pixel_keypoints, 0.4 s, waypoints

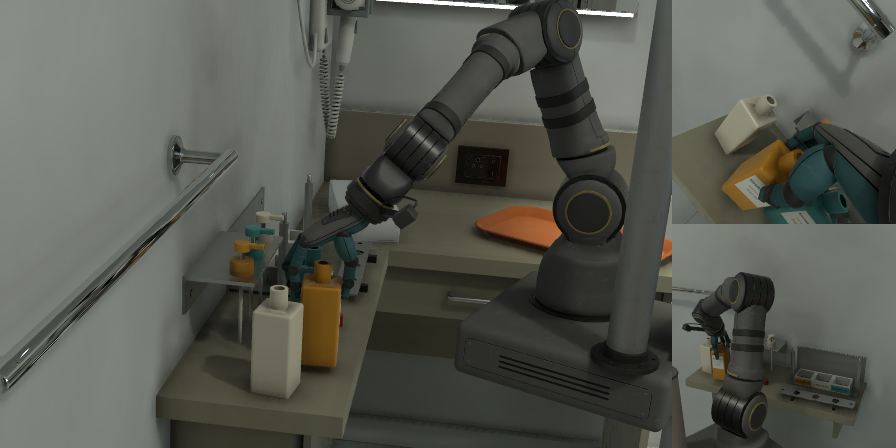R -19 84 1263, -5 95 30, -100 -6 2, 44, tips 13 11 105, 17 67 105, 3 68 105. Base. Camera 571, 5 -95 -30

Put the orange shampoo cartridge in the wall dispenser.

R531427535544560535508556535t503534490i500476494m500487497 B500500500
